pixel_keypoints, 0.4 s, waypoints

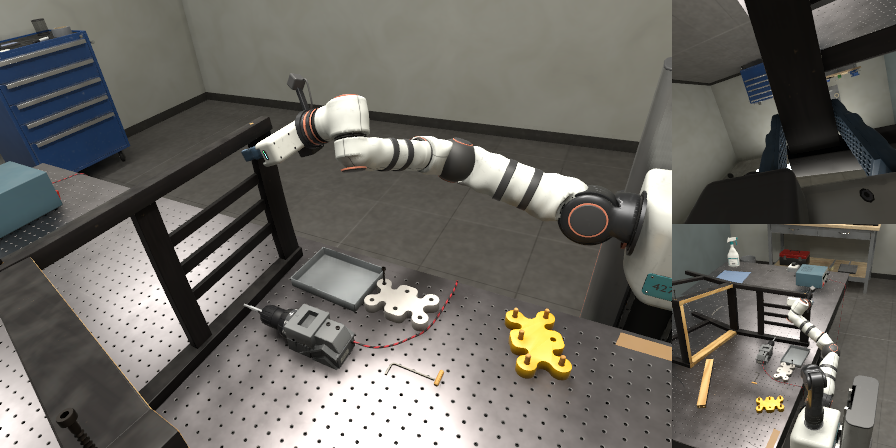R -134 -161 881, -74 8 67, -54 52 -66, 52. Camera 627, -10 -82 -56

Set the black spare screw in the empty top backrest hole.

R480357499449367499429385507
